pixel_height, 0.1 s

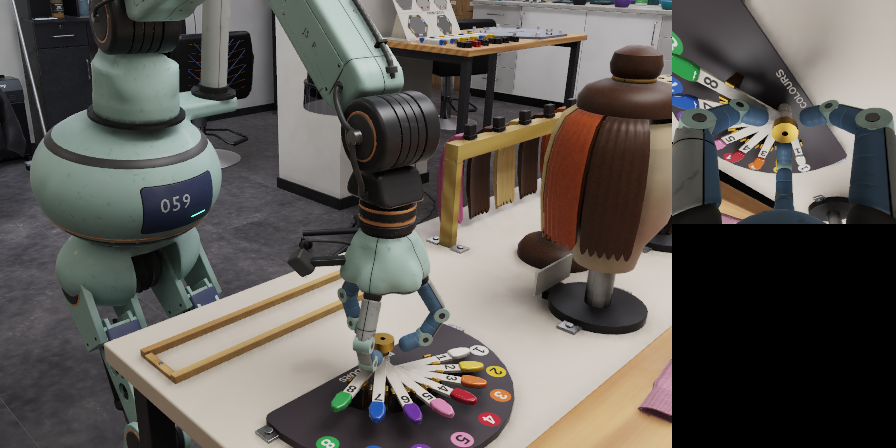R 54 407 650, 0 100 1, 39 -1 92, 36, tips 0 -26 133, 23 13 132, -22 13 133. Base. Camera 448, 0 36 93, 100 -1 0

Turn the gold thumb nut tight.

R381350041500447500494t500505500i496498501m504497500 B500500500
